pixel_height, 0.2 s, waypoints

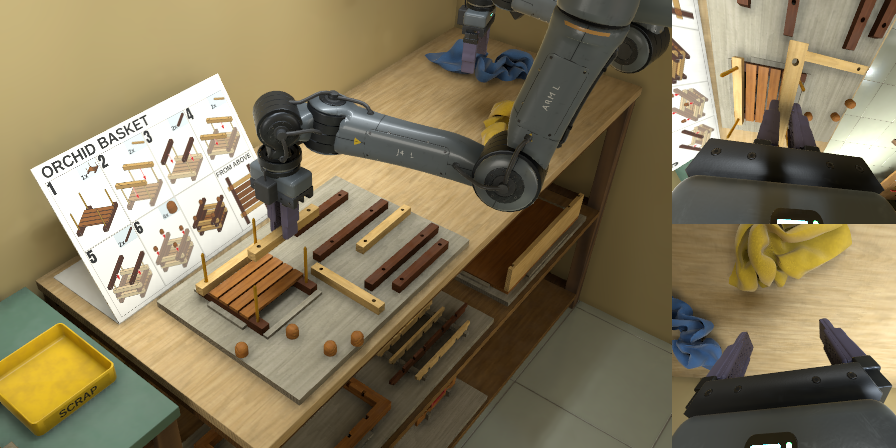R 318 784 1572, 0 100 0, -41 0 -91, 94. L -87 797 975, 0 100 0, 77 0 -64, 17. Base. Camera 958, 0 63 78, 100 0 0

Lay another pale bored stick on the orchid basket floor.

R473057174 L280243154499500500483 B500500500
